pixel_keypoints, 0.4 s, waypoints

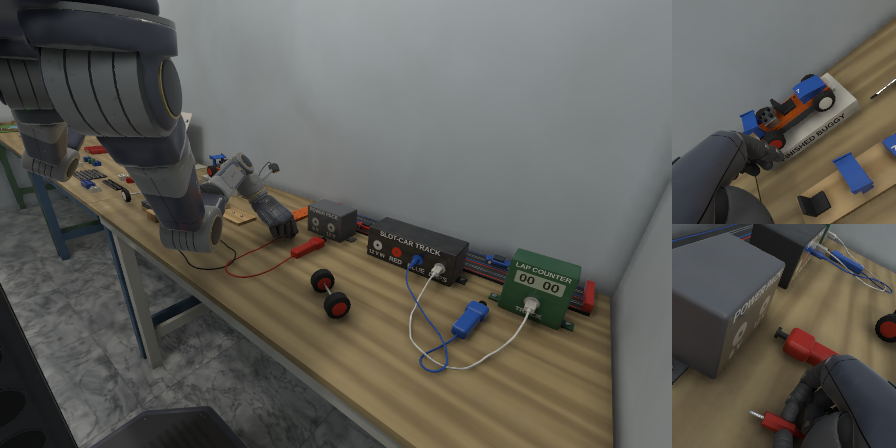R -146 39 914, 11 81 58, 80 27 -54, 0, tips 18 35 105, 19 56 107, 7 44 65, -10 41 58, -21 40 52. L -610 -271 1087, -4 91 40, -62 29 -72, 96, tips 15 12 123, 21 -106 124, 4 -106 125, -13 -107 122, -28 -104 102. Base. Camera 414, 4 -91 -41

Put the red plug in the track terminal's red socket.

R443442465450496468455498467t501511494i502488493m500501497r500502498l500501498 L319329500308386500342380500
